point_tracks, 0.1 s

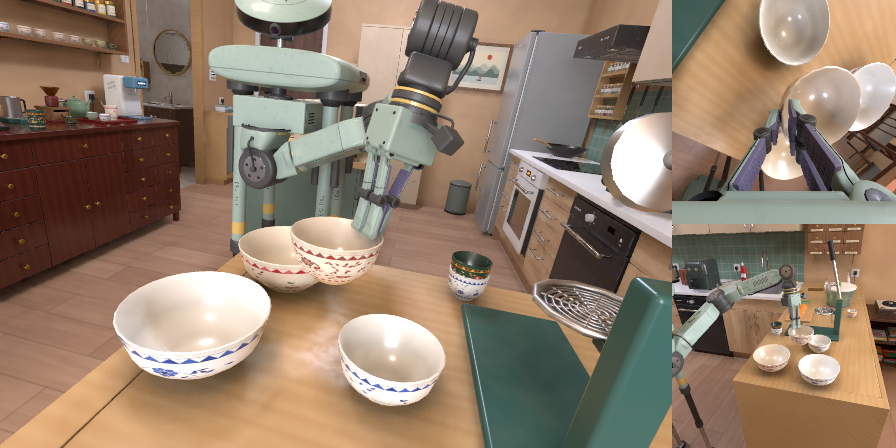R 50 -1 493, -31 93 20, -80 -14 -58, 11. Camera 1198, 10 -94 -34
0: (403.2, 134.9, 0.469)
1: (380.6, 223.6, 0.502)
2: (363.8, 220.4, 0.484)

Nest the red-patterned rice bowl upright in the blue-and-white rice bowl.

0: (417.5, 139.0, 0.449)
1: (392.0, 231.6, 0.476)
2: (382.7, 230.4, 0.461)
